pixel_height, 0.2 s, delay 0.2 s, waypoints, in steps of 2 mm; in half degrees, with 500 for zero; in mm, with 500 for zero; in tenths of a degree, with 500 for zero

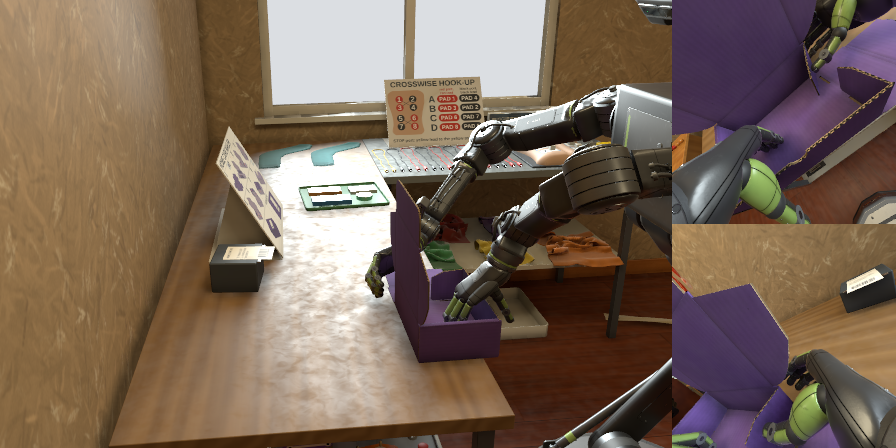R 118 631 1288, 9 35 -93, -99 -1 -10, 61, tips 16 4 124, 21 80 126, 4 79 125, -13 78 122, -28 81 110. L 276 658 1152, 20 98 0, 98 -20 5, 96, tips 15 13 123, 21 -105 124, 4 -106 126, -13 -107 121, -28 -104 102. Base. Camera 1447, -1 36 93, 100 2 0

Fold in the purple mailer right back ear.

R391276409500500500516t500497500i500510500m500512500r500513499l501512498 L482327390500500495500t499500500i500501501m501499501r499500500l501501500 B500500500
